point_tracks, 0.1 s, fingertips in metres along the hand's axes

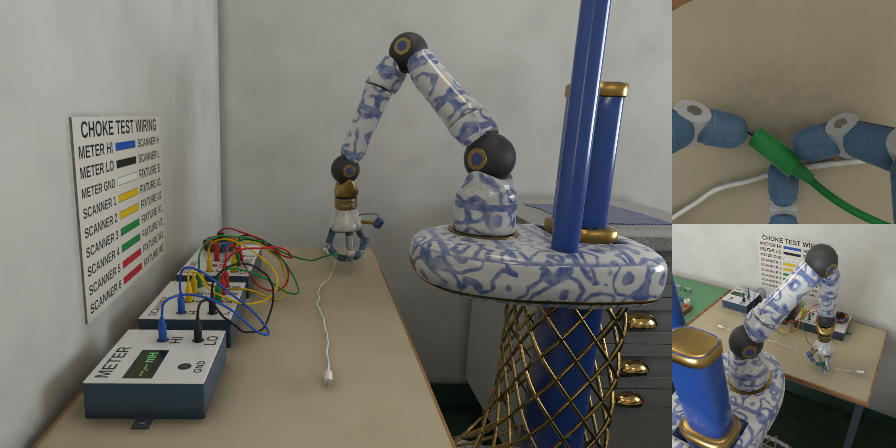R 30 102 1374, 2 97 26, -77 18 -61, 22, tips 0 -31 133, 13 7 132, -10 6 132. Base. Camera 1210, 3 -98 -21
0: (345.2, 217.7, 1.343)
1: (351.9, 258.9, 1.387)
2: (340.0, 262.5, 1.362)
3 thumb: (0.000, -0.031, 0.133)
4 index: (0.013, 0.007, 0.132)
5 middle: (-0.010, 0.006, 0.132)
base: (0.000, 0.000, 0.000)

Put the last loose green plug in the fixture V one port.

0: (345.3, 215.9, 1.342)
1: (349.5, 258.0, 1.381)
2: (342.6, 260.0, 1.366)
3 thumb: (0.000, -0.013, 0.125)
4 index: (-0.008, -0.004, 0.114)
5 middle: (0.010, -0.006, 0.113)
